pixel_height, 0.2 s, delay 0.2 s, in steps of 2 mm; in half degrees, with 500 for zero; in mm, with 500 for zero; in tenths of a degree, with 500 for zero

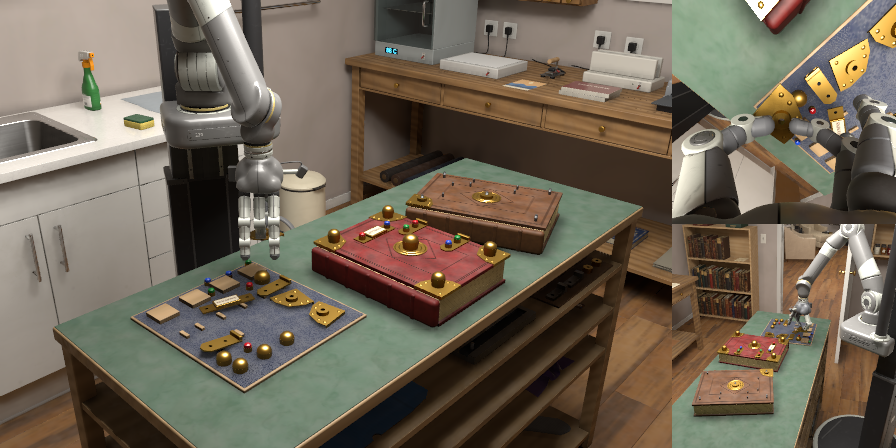R -161 641 1359, 0 100 -1, 5 -1 -100, 17, tips 0 -24 159, 30 98 175, 0 17 160, -30 97 175. Base. Camera 1616, 0 42 91, 100 0 0

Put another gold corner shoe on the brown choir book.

R295215491501497500485t500512493i500497501m500482490r500498500
